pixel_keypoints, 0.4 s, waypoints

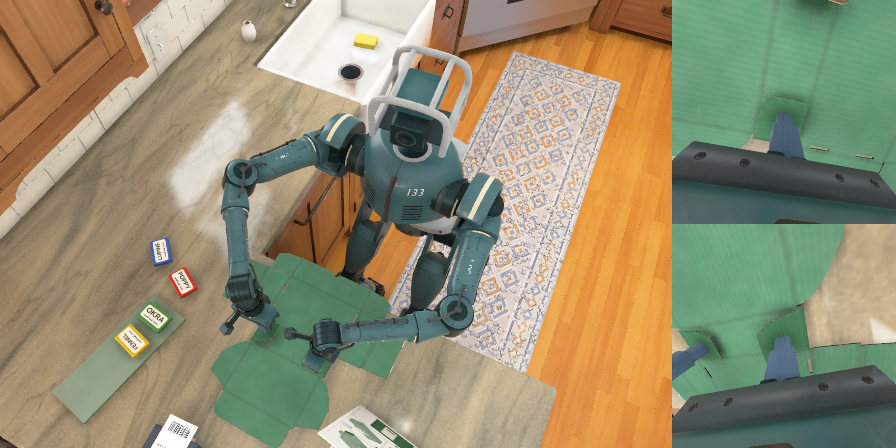R -188 277 1449, 17 59 79, -87 -29 41, 0. L -49 348 1419, -14 45 88, 47 -75 46, 0. Base. Camera 1402, -2 -54 -84

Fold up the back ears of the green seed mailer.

R416632508434666506425660508 L484685500480697500476707500 B500500500
